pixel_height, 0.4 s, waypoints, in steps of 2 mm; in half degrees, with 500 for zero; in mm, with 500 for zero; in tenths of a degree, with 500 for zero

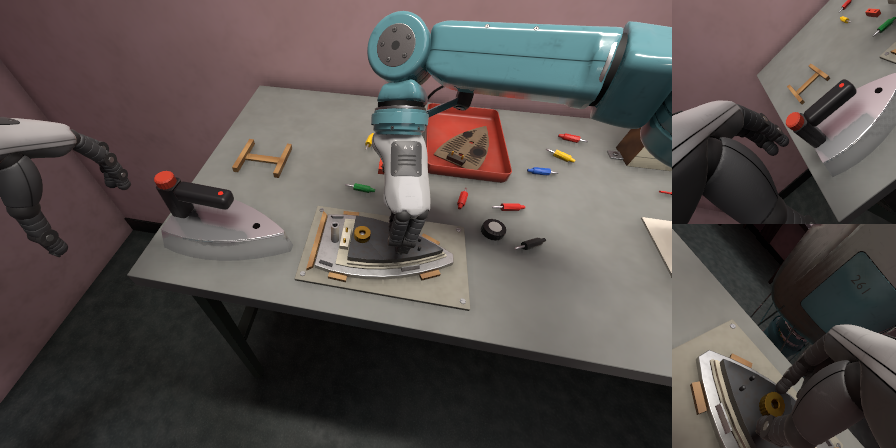R 87 350 270, 0 100 0, -3 0 -100, 16, tips 15 25 124, 15 68 125, 6 44 74. L -279 265 238, 0 100 0, -19 0 -98, 84, tips 15 3 124, 24 -96 125, 7 -97 125. Base. Camera 1203, 0 77 63, 100 0 0

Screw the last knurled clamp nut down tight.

R397234425500500500492t500506500i500496500m500500500 L086208469501500499501t500501500i500499500m500500500 B500500500
